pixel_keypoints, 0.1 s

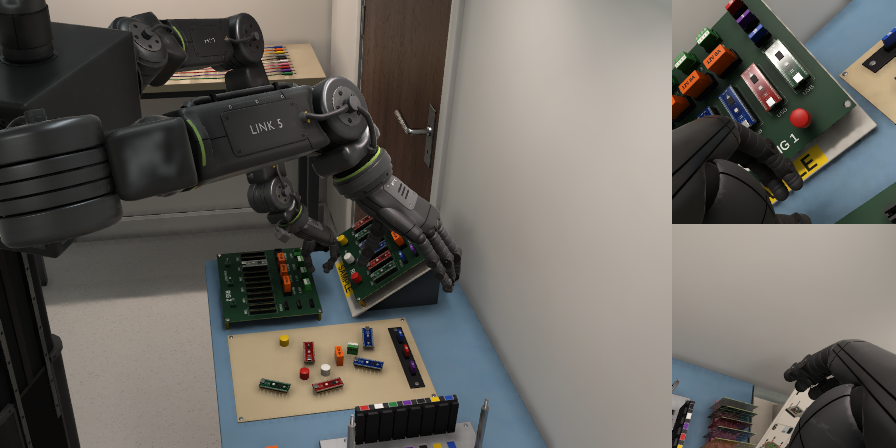R 79 48 892, -3 84 54, 97 16 -19, 81, tips 13 -10 103, 18 89 104, 3 90 105, -11 90 102, -24 88 86. L -34 88 1624, -3 84 54, -97 11 -23, 16, tips 12 -24 105, 20 -52 105, 6 -53 105, -8 -35 51, -18 -33 46. Base. Camera 1020, 3 -84 -54

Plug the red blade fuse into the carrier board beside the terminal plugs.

R579424500526552500614574500 L510511470497588471518584472t500503499i500494500m500497500r500501503l500501503 B500500500
